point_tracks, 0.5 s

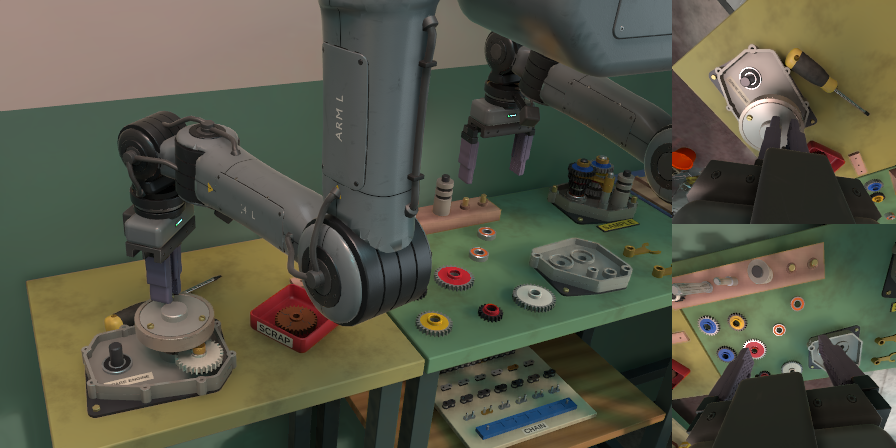R 264 -91 1249, -5 87 50, 91 -16 38, 94. L -228 86 990, -6 87 50, 29 -46 84, 14. Base. Camera 682, 5 -87 -50
0: (502.9, 101.7, 1.189)
1: (462.5, 173.6, 1.227)
2: (518.5, 164.6, 1.270)
10: (159.2, 208.9, 0.930)
11: (170.6, 280.8, 1.004)
12: (158.4, 294.2, 0.976)
base: (0.000, 0.000, 0.000)

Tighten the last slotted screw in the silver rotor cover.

0: (502.9, 101.6, 1.189)
1: (462.5, 173.5, 1.227)
2: (518.5, 164.5, 1.270)
10: (163.1, 203.2, 0.941)
11: (161.6, 275.7, 1.011)
12: (175.4, 286.6, 0.991)
